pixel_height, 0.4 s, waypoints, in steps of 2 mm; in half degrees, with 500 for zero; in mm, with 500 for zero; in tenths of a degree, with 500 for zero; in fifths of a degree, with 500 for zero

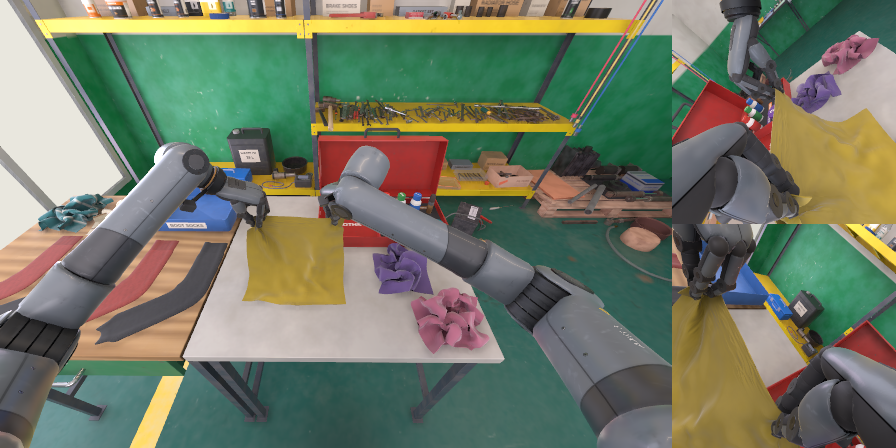R -7 432 496, 0 100 0, -46 0 89, 0, tips 16 43 124, 24 51 125, 6 49 124, -14 43 57. L -208 433 489, -1 99 11, -95 3 -30, 0, tips 16 -39 125, 24 -52 125, 6 -50 124, -14 -43 56. Base. Head 0 42. Camera 1462, 0 67 74, 100 0 0

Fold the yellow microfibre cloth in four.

R333218505500500500500t507536480i498479490m500484490r500500500 L259220504498499500500t507459479i498523489m500517489r500500500 B500500500 E499500
